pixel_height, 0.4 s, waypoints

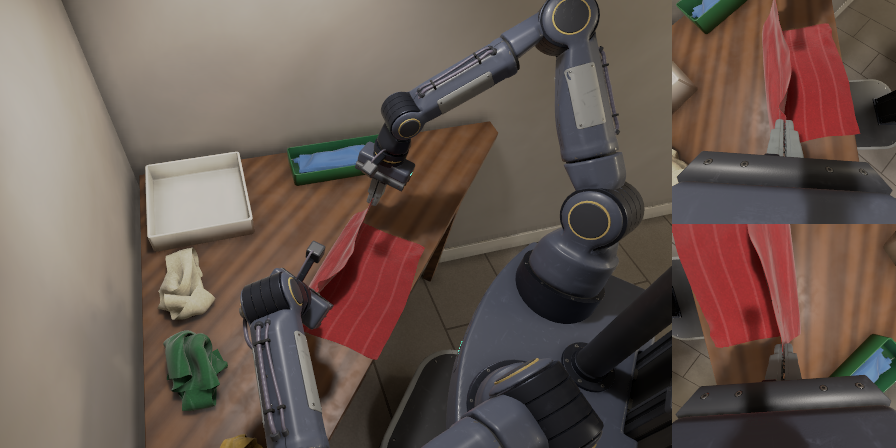R 115 789 699, -14 99 -6, -87 -10 49, 2. L -14 784 446, 24 83 51, 80 13 -58, 2. Base. Camera 889, 3 78 62, 100 -4 0

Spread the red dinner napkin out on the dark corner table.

R388207091512497513502 L331308095509520523502 B500500500
